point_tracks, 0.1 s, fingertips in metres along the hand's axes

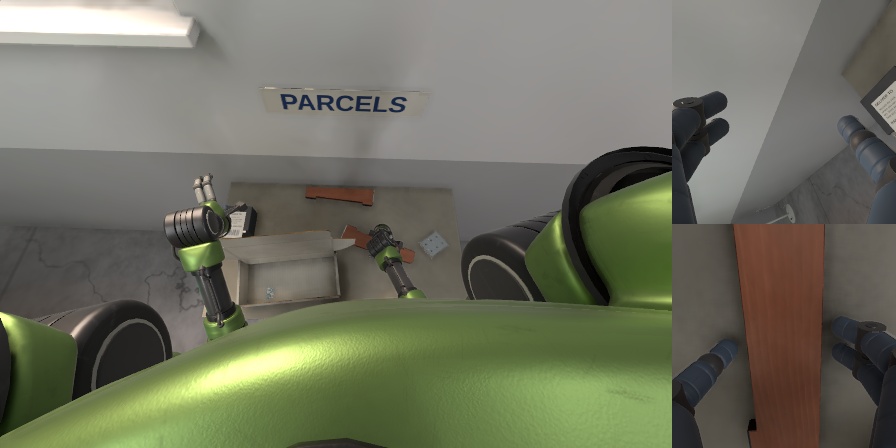R 170 88 1036, 0 36 93, -31 88 -35, 75, tips 0 -46 146, 12 45 147, -12 46 147. L -336 -82 689, -32 -61 72, 20 70 68, 87, tips 0 52 146, 12 -52 147, -12 -52 147. Base. Head -12 69. Camera 1814, 0 -36 -93
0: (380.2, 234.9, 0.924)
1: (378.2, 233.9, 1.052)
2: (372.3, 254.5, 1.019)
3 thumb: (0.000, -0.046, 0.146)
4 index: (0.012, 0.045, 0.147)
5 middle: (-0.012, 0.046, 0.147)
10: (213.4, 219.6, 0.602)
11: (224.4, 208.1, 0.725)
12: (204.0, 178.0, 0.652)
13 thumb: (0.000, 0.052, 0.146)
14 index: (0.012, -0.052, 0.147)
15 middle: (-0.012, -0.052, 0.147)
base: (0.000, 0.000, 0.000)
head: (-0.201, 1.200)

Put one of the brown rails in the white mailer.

0: (380.4, 234.8, 0.924)
1: (378.1, 234.6, 1.051)
2: (372.8, 253.5, 1.021)
3 thumb: (0.000, -0.042, 0.146)
4 index: (0.012, 0.040, 0.147)
5 middle: (-0.012, 0.042, 0.147)
10: (213.4, 219.5, 0.602)
11: (224.5, 208.1, 0.726)
12: (204.0, 177.8, 0.652)
13 thumb: (0.000, 0.053, 0.146)
